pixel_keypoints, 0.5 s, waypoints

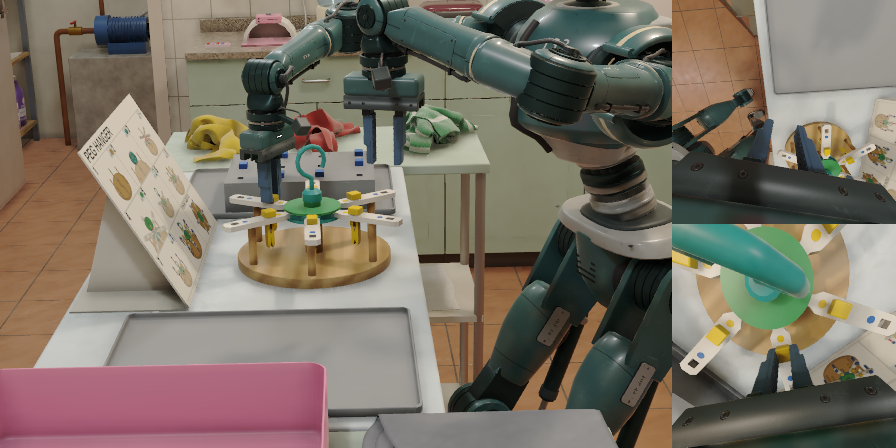R -116 -53 1984, 4 95 30, -48 29 -83, 17. L 73 -102 1660, 3 95 32, -95 -7 29, 30. Base. Camera 697, -3 -95 -32

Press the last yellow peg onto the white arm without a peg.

R430351500437449496431453503 L545277500530395500563398500 B500500500
